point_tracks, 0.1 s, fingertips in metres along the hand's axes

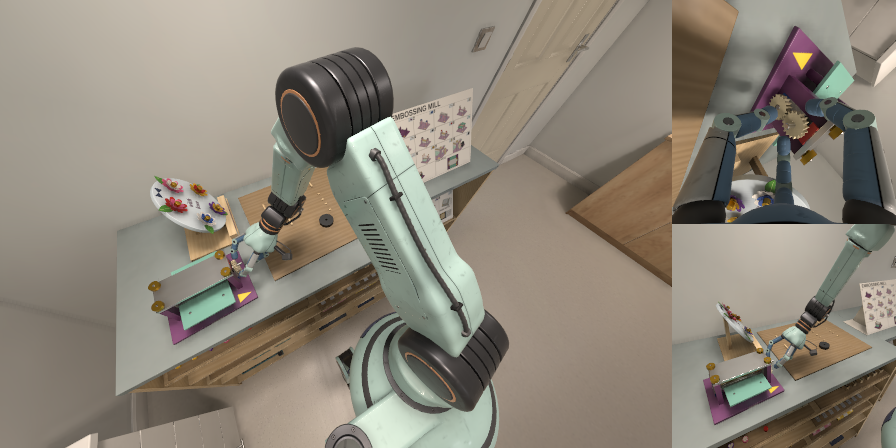R -272 117 670, -59 71 39, -60 -6 -80, 43, tips 0 -17 147, 31 18 146, -31 17 147. Base. Camera 690, 0 -57 -82
0: (262.7, 234.3, 0.624)
1: (253.6, 261.3, 0.695)
2: (234.1, 263.0, 0.645)
3 thumb: (0.000, -0.017, 0.147)
4 index: (0.031, 0.018, 0.146)
5 middle: (-0.031, 0.017, 0.147)
base: (0.000, 0.000, 0.000)

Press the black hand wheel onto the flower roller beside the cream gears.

0: (264.9, 227.7, 0.608)
1: (255.5, 255.9, 0.680)
2: (235.6, 257.3, 0.630)
3 thumb: (0.000, -0.018, 0.147)
4 index: (0.031, 0.019, 0.146)
5 middle: (-0.032, 0.018, 0.147)
